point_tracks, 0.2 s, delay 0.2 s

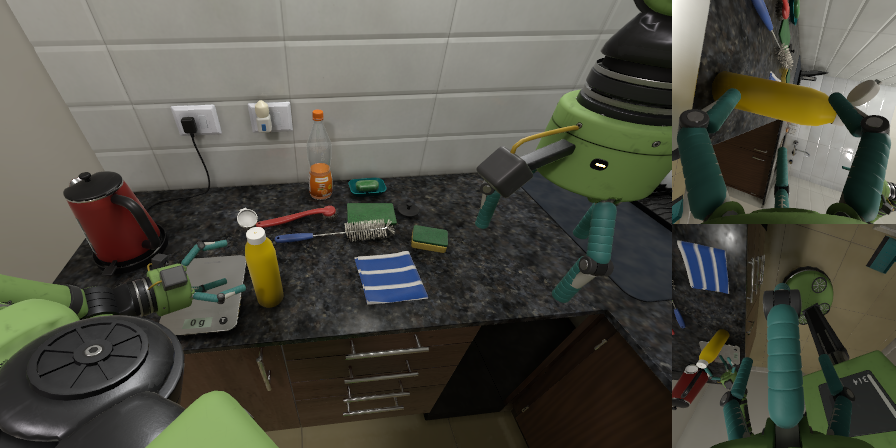R 205 27 312, 0 75 67, 78 42 -47, 102. L -213 95 630, 76 -20 63, -16 -98 -11, 102. Camera 1442, 0 -75 -66
0: (606.5, 139.7, 0.232)
1: (477.2, 223.8, 0.340)
2: (608.4, 279.5, 0.283)
10: (167.5, 288.5, 0.555)
11: (225.5, 240.4, 0.623)
12: (237.3, 297.5, 0.637)

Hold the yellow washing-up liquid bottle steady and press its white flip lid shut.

0: (606.6, 139.8, 0.232)
1: (477.3, 223.9, 0.340)
2: (608.6, 279.7, 0.283)
10: (169.0, 292.2, 0.569)
11: (226.2, 243.7, 0.626)
12: (238.4, 299.0, 0.648)
